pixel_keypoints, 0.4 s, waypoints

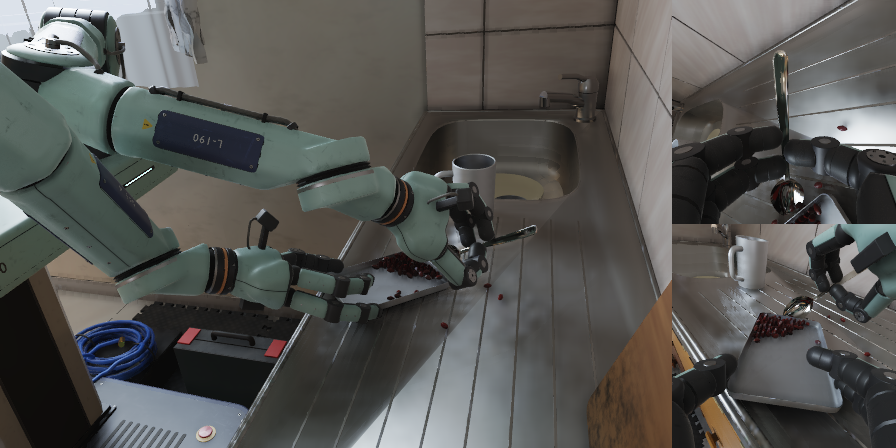R 18 82 787, 88 12 47, 42 29 -86, 86, tips 0 -60 176, 15 32 176, -15 65 177. L 203 29 766, 74 30 61, -4 91 -40, 0, tips 0 12 159, 15 -10 160, -15 -8 160. Camera 469, -11 -88 -47

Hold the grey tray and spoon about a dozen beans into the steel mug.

R435574500499566492527602509t500522498i500500500m500462498 L606471506649542508649523510t500497497i500500500m500504497
